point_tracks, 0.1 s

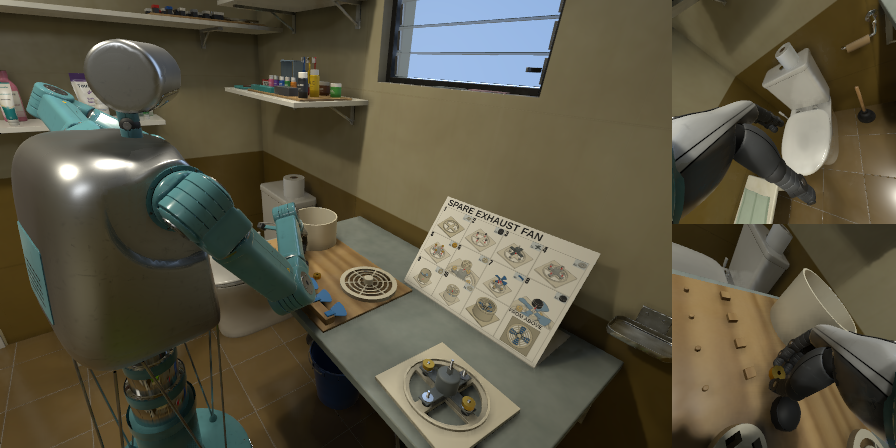R -132 109 1179, -4 91 42, 33 -39 86, 17, tips 14 31 124, 25 63 126, 6 62 125. L -559 -111 1296, -4 91 42, -28 40 -87, 96, tips 15 12 123, 21 -106 124, 4 -106 125. Base. Camera 627, 4 -91 -42
0: (296.2, 223.1, 1.128)
1: (294.3, 257.3, 1.163)
2: (298.9, 252.3, 1.195)
3: (0.014, 0.031, 0.124)
4: (0.025, 0.063, 0.126)
5: (0.006, 0.062, 0.125)
10: (182.2, 162.5, 1.246)
11: (176.4, 198.8, 1.246)
12: (196.7, 188.9, 1.347)
13: (0.015, 0.012, 0.123)
14: (0.021, -0.106, 0.124)
15: (0.004, -0.106, 0.125)
base: (0.000, 0.000, 0.000)

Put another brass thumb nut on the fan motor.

0: (297.0, 218.7, 1.118)
1: (296.0, 252.3, 1.159)
2: (298.7, 249.4, 1.178)
3: (0.016, 0.041, 0.122)
4: (0.023, 0.056, 0.124)
5: (0.006, 0.059, 0.124)
10: (182.2, 162.5, 1.246)
11: (176.5, 198.8, 1.246)
12: (196.7, 188.9, 1.347)
